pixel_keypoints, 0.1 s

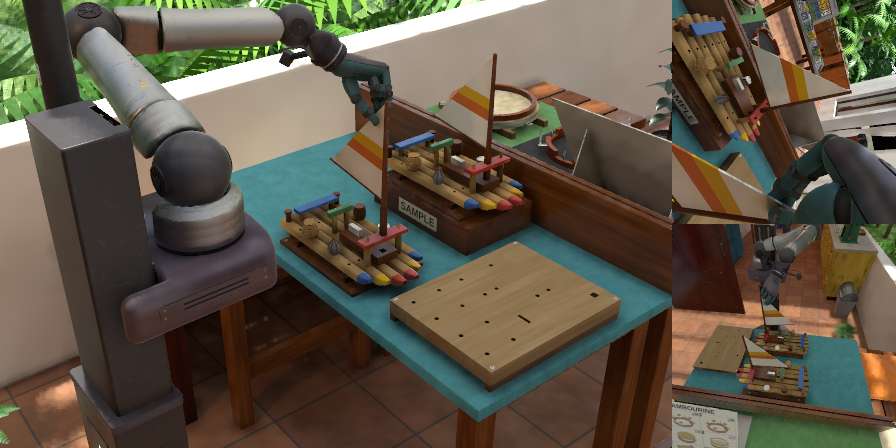R 80 -203 1593, 37 92 10, 76 -36 55, 0, tips 15 38 124, 23 50 125, 7 49 125, -10 43 57, -22 42 52. Base. Camera 986, -3 -86 -50

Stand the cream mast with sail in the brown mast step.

R519254499537345499545340499t501520492i498491496m498492496r500500499l501500499
